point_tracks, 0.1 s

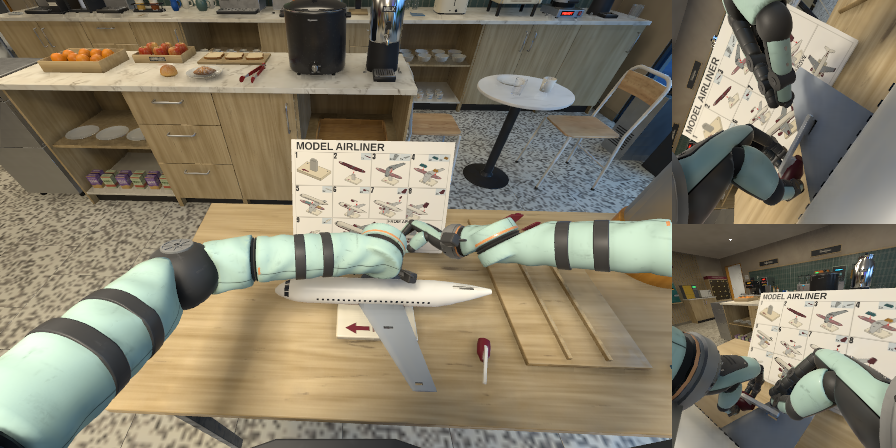R 121 53 609, -73 54 40, -14 -70 70, 0, tips 12 34 103, 19 40 105, 4 41 105. L 44 91 651, -26 65 71, -7 72 -69, 21, tips 13 -22 104, 17 -55 105, 3 -55 106. Base. Head 0 42. Camera 632, 0 -70 -71
0: (441.0, 216.8, 0.561)
1: (392.6, 251.5, 0.602)
2: (390.1, 244.3, 0.616)
3: (0.012, 0.034, 0.103)
4: (0.019, 0.040, 0.105)
5: (0.004, 0.041, 0.105)
10: (372.6, 229.5, 0.566)
11: (354.0, 270.3, 0.637)
12: (354.3, 255.7, 0.665)
13: (0.013, -0.022, 0.104)
14: (0.017, -0.055, 0.105)
15: (0.003, -0.055, 0.106)
base: (0.000, 0.000, 0.000)
head: (0.000, 0.733)

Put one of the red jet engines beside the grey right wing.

0: (439.8, 218.1, 0.562)
1: (391.7, 252.6, 0.603)
2: (389.2, 245.4, 0.617)
3: (0.013, 0.036, 0.102)
4: (0.019, 0.041, 0.105)
5: (0.004, 0.040, 0.104)
10: (372.5, 230.5, 0.567)
11: (354.0, 268.4, 0.644)
12: (354.2, 259.0, 0.662)
13: (0.013, -0.035, 0.101)
14: (0.017, -0.046, 0.103)
15: (0.003, -0.050, 0.104)
